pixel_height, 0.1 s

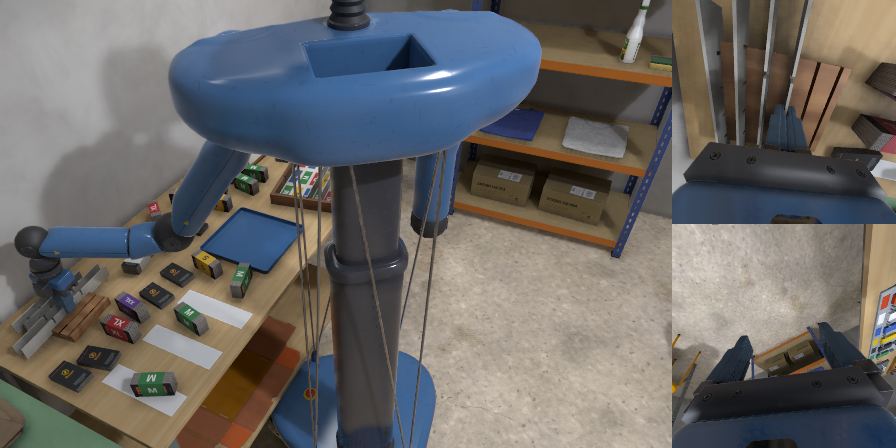R 273 898 1390, 5 95 32, -73 -18 66, 94. L -733 998 908, 0 100 0, 94 1 -34, 2. Base. Camera 1040, -2 63 77, 100 3 0

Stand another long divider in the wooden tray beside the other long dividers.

L066304047500500500498 B500500500
